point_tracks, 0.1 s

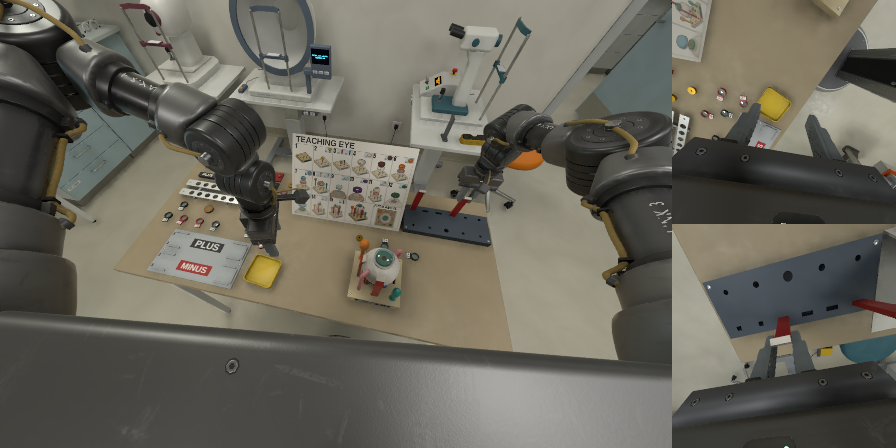R 448 -89 778, 0 55 84, -98 -17 11, 22. L -151 37 552, 0 55 84, 7 83 -55, 63. Base. Camera 1581, 0 -55 -84
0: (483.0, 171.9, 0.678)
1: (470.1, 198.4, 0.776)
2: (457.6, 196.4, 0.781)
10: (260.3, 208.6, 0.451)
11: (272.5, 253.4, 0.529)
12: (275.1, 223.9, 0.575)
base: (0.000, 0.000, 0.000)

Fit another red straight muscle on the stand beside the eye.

0: (485.3, 168.8, 0.668)
1: (470.5, 195.8, 0.766)
2: (460.6, 194.3, 0.770)
10: (260.5, 208.6, 0.452)
11: (272.6, 253.4, 0.529)
12: (275.2, 223.7, 0.575)
